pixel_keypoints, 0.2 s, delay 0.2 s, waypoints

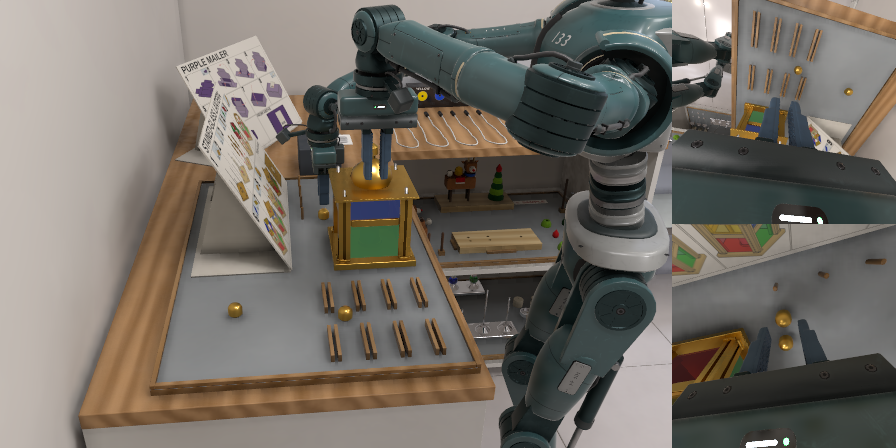R -28 -64 1412, 0 89 46, -9 -46 88, 36. L 60 -82 977, 1 89 46, -100 5 -8, 13. Base. Camera 665, -1 -89 -46

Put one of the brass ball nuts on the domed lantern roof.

R486401511 L540302500528418500549417500 B500500500
